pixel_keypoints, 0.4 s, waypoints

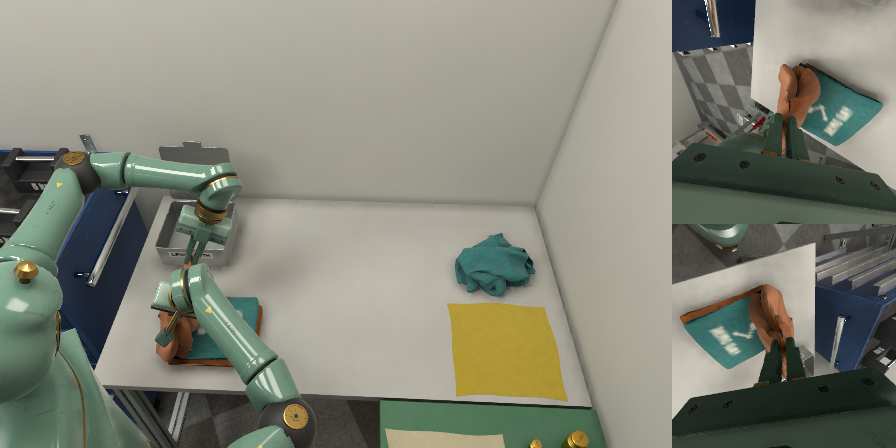R -336 184 1089, -41 34 85, -90 -30 -32, 7. L -333 81 1190, -42 81 41, 90 30 32, 6. Base. Camera 1131, -1 -68 -74

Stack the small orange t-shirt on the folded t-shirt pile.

R412650569395663558387658558 L425531560407590555395582551 B500500500
